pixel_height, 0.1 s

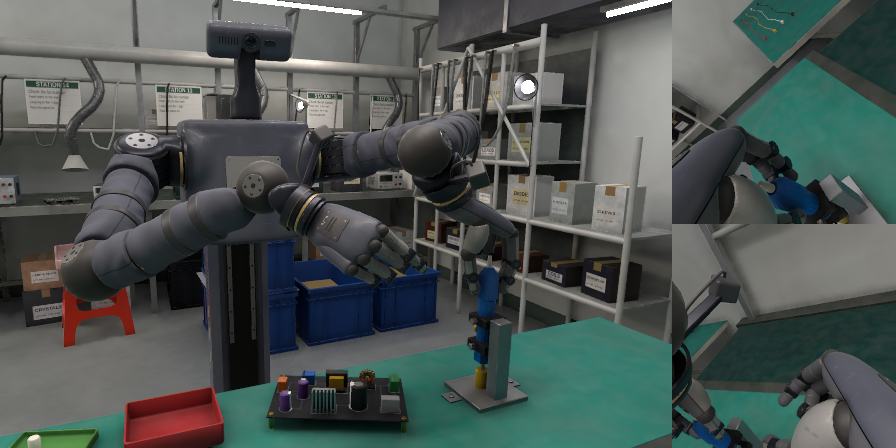R 99 161 616, 76 56 33, 39 0 -92, 18, tips 15 24 125, 15 70 125, 6 44 74, -10 40 66, -22 39 59. L 227 209 676, 1 100 0, -95 1 -30, 24, tips 15 -25 124, 24 -65 126, 5 -64 126, -10 -43 56, -22 -42 51. Base. Camera 381, 0 18 98, 100 0 0

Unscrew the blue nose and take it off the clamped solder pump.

R408261220500500500501t500499500i500501500m500500501r500500500l500500500 L488283172500535501506t501504499i499495499m501495499r500500500l500500500 B500500500
